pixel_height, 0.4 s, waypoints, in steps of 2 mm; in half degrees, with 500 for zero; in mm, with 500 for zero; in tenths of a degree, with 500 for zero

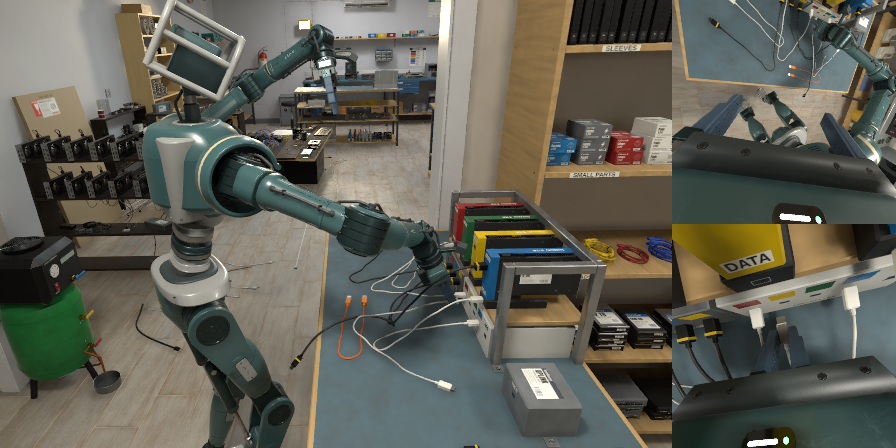R 286 636 984, 47 88 0, -1 1 -100, 15. L -11 185 1342, 16 90 -41, -9 -40 -91, 110. Base. Camera 1514, -1 39 92, 100 3 0

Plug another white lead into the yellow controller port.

R450297439500500500485 L333104665 B500500500
